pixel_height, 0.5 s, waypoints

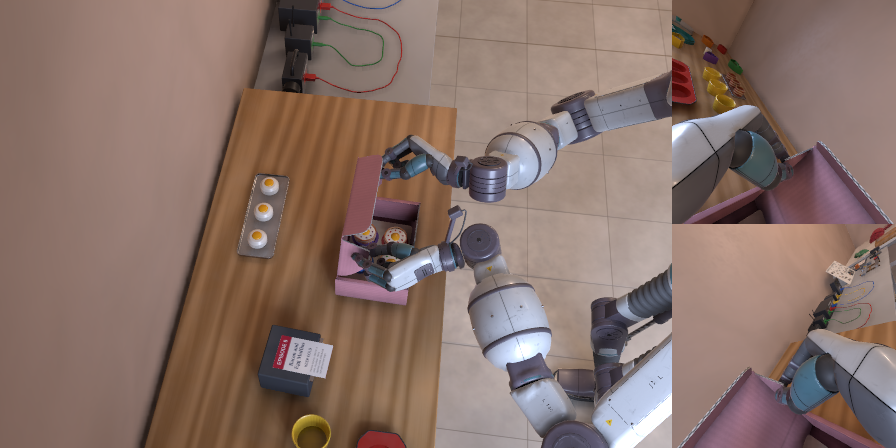R 86 1398 1079, -92 34 -19, -20 0 98, 0, tips 22 47 153, 25 66 155, 9 54 81. L 42 1401 849, -80 34 49, 52 0 85, 0, tips 23 -46 153, 26 -66 155, 9 -55 79. Base. Camera 1582, -1 83 55, 100 1 0

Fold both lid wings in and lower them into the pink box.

R384179172499499505500t502516494i503483493m500501498 L371253169503501506500t502484495i502517493m500500500 B500500500
